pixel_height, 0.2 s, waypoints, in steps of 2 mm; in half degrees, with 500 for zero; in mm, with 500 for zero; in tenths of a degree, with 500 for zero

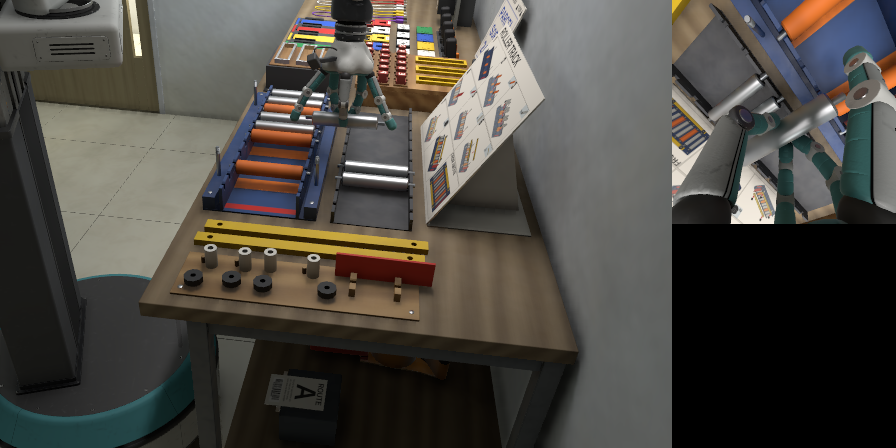R 46 505 1117, -1 99 -16, 10 16 98, 23, tips 0 -21 146, 94 -30 143, 9 17 145, -9 17 145, -95 -31 143. Base. Camera 1425, 3 56 83, 100 -6 0

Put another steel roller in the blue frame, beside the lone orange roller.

R316117460503500501485t500521488i496501502m498485493r503483491l496498497 B500500500
